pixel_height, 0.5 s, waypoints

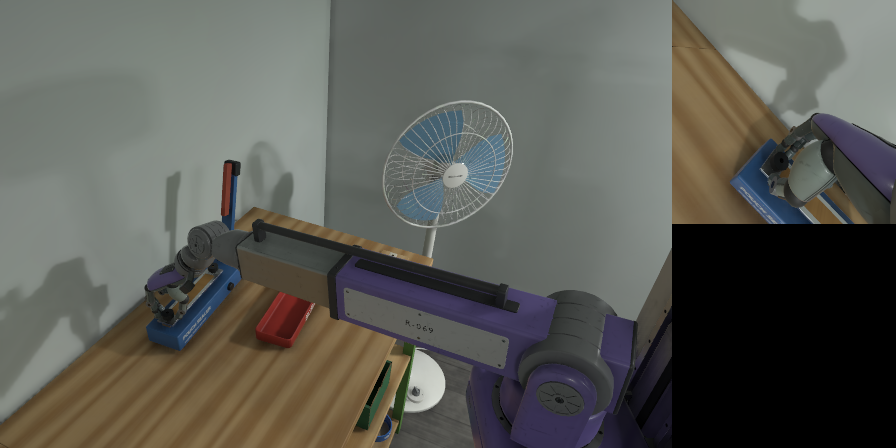R -336 779 797, 1 100 -1, -98 1 19, 30, tips 15 25 122, 24 70 123, 6 69 123, -9 31 76, -17 31 66. Base. Camera 860, 2 56 83, 100 -4 0

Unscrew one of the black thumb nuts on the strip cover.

R167311082502628500500t500500500i500500500m500501500r500500501l500501505 B500500500
